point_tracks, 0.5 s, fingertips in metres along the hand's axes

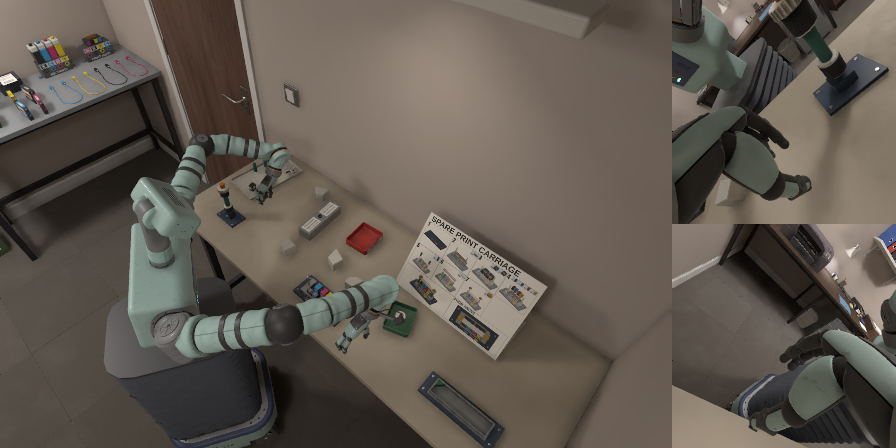R 54 339 1219, 1 67 75, -84 42 -36, 63, tips 13 2 105, 18 77 106, 3 77 105. L -285 -100 1740, 1 67 74, 59 -60 54, 24, tips 13 -14 105, 13 -64 105, 6 -36 62. Base. Camera 1314, -1 -67 -74
0: (354.7, 320.9, 1.130)
1: (365.5, 334.3, 1.234)
2: (341.7, 349.3, 1.205)
3 thumb: (0.013, 0.002, 0.105)
4 index: (0.018, 0.077, 0.106)
5 middle: (0.003, 0.077, 0.105)
10: (260.8, 176.3, 1.651)
11: (268.6, 195.5, 1.752)
12: (261.3, 201.6, 1.728)
13 thumb: (0.013, -0.014, 0.105)
14 index: (0.013, -0.064, 0.105)
15 middle: (0.006, -0.036, 0.062)
base: (0.000, 0.000, 0.000)

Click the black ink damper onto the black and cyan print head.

0: (354.8, 321.0, 1.130)
1: (365.6, 334.3, 1.234)
2: (341.8, 349.3, 1.205)
3 thumb: (0.013, 0.001, 0.105)
4 index: (0.018, 0.077, 0.105)
10: (248.6, 161.3, 1.737)
11: (256.6, 180.2, 1.839)
12: (249.9, 186.1, 1.814)
